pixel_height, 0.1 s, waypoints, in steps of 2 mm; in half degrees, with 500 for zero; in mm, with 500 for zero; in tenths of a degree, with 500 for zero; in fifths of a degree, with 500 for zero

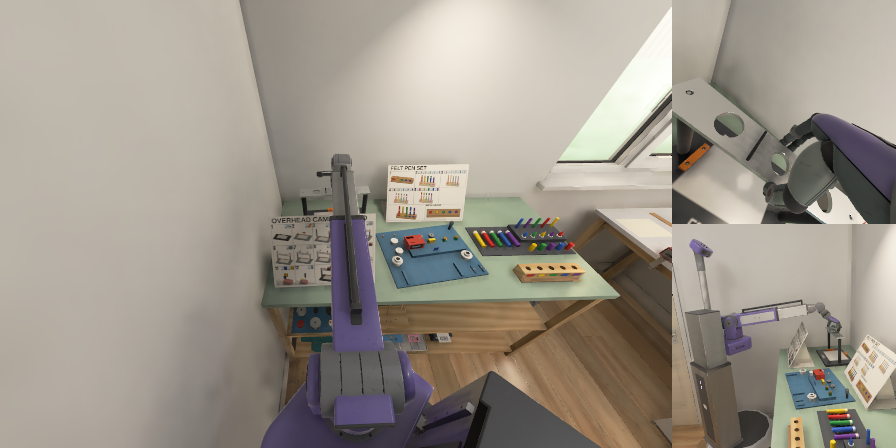R -5 624 886, 0 100 -1, -10 1 99, 52, tips 16 14 122, 24 81 123, 7 81 123, -8 28 70, -17 29 62. Base. Head -49 44. Camera 1668, 0 69 72, 100 0 0

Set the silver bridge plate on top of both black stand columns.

R334191517501501500485t502534490i499485499m499478495r500500497l501501501 B500501500
